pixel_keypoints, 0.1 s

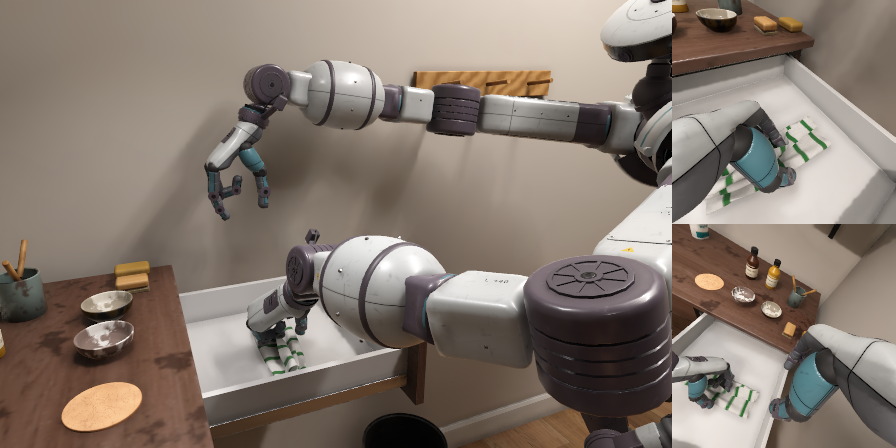R -192 -38 993, 22 93 29, -92 30 -25, 38, tips 21 18 153, 21 98 155, 9 54 93. L -103 222 981, 19 60 78, 96 -27 -3, 20, tips 21 -30 153, 22 -86 155, 9 -55 93. Camera 1275, -1 -95 -31

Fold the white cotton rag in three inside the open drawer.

R390387500419466499396476501t500500500i500499500m500500500 L431618499457657500441663499t500499500i500500500m500500500
